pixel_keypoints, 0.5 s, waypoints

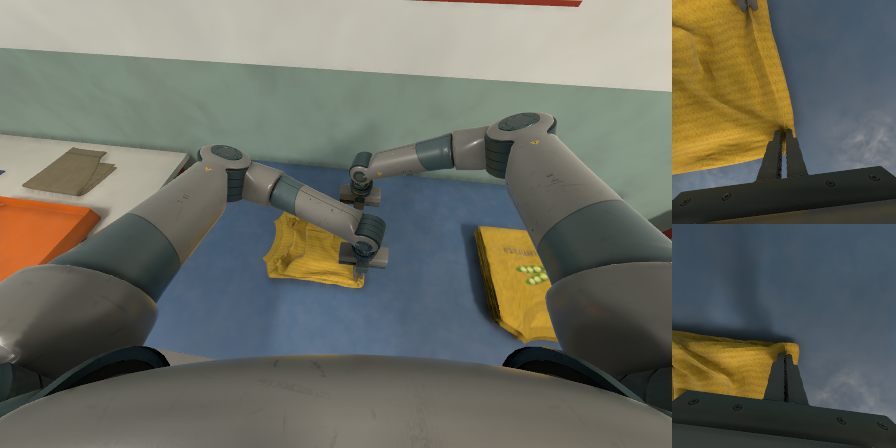R 79 -15 850, 0 55 83, 99 11 -7, 2. L 73 164 729, 0 55 83, 99 11 -7, 8. Base. Head 0 56. Camera 719, 0 -56 -83

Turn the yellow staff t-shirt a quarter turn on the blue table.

R522459490519490491522491492 L525548488524572490518572489 B500500500 E501500
